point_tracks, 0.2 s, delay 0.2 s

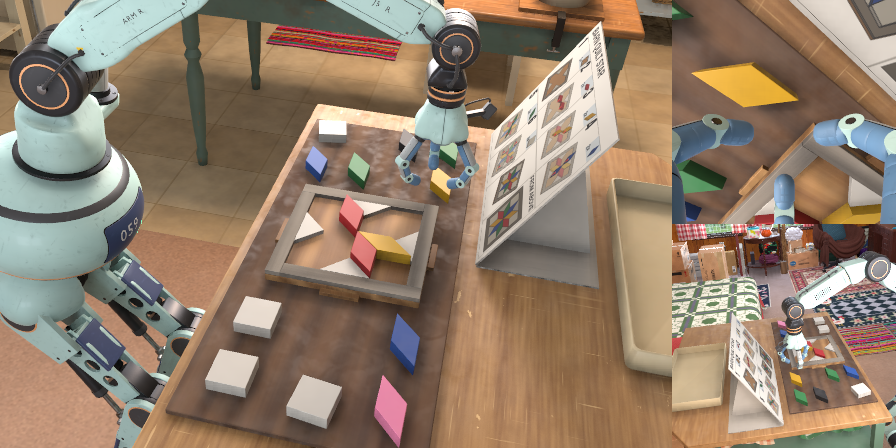R 167 -78 1225, -5 79 60, -10 60 -79, 53, tips 0 -35 135, 29 17 136, -30 18 135. Base. Camera 750, 4 -79 -62
0: (442.0, 115.5, 1.152)
1: (432.1, 166.1, 1.254)
2: (432.4, 189.4, 1.196)
3: (0.000, -0.035, 0.135)
4: (0.029, 0.017, 0.136)
5: (-0.030, 0.018, 0.135)
base: (0.000, 0.000, 0.000)

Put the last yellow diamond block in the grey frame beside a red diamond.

0: (453.0, 112.3, 1.200)
1: (448.2, 161.6, 1.301)
2: (438.3, 182.5, 1.246)
4: (0.030, 0.017, 0.136)
